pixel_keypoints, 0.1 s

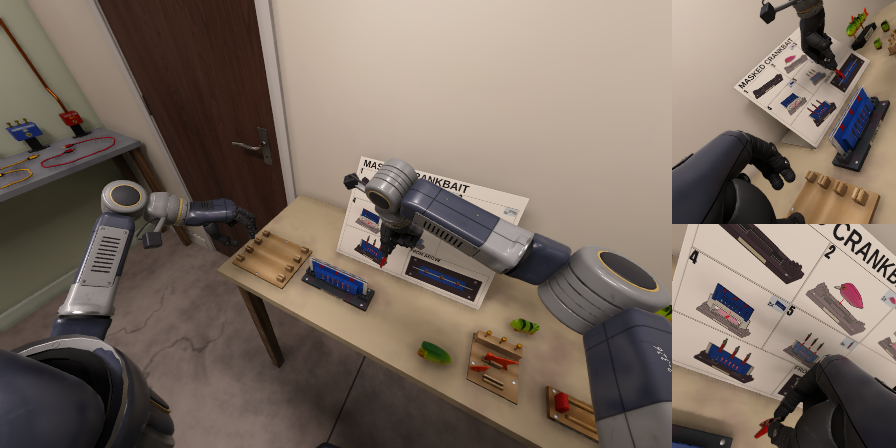R 126 66 616, -15 83 53, 67 -31 67, 0, tips 16 39 123, 16 56 125, 7 45 63, -10 43 56, -22 42 51. L -233 33 631, 31 60 74, -85 52 -7, 30, tips 15 -24 124, 24 -69 125, 6 -70 125, -10 -40 66, -21 -39 60. Base. Camera 613, 0 -74 -68

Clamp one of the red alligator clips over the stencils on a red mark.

R541469520527536516532531517t503521491i504478490m500500501r500500500l500500500 L374472500397526500415511500t500500500i500500500m500500500r500500500l501500500
